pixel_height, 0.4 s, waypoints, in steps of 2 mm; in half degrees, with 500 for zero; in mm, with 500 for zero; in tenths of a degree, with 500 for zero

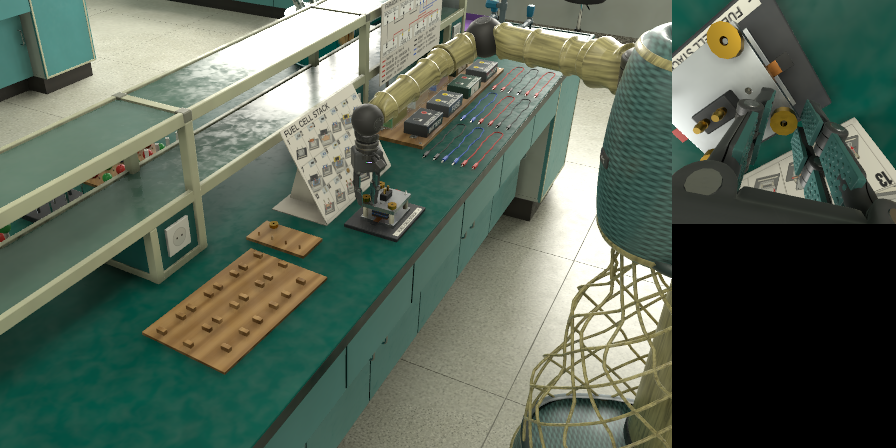R 81 1012 1756, 0 100 0, -98 0 -18, 29. Base. Camera 1934, 0 53 85, 100 0 0

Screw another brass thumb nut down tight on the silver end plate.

R365194461500407500500 B500500500
